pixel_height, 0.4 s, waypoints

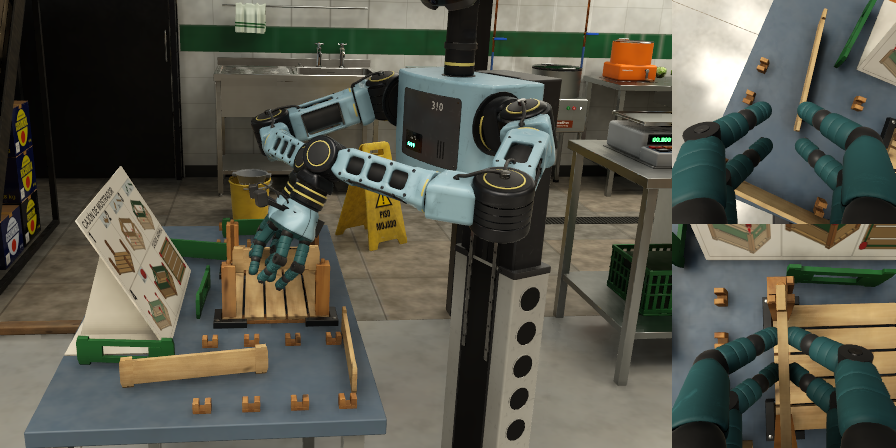R -139 519 1413, -49 87 -1, -8 -3 100, 1, tips 19 -9 128, 19 8 129, -19 8 129, -19 -9 129. L -104 464 1169, -44 87 -23, -46 0 89, 21, tips 19 19 131, 19 -18 131, -19 -18 131, -19 18 131. Base. Camera 665, 1 30 95, 100 -2 0

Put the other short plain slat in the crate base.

R261286076500500500499t500523487i500463469m500462468r500538468 L267273201i500500499m500500500r500500500 B500500500
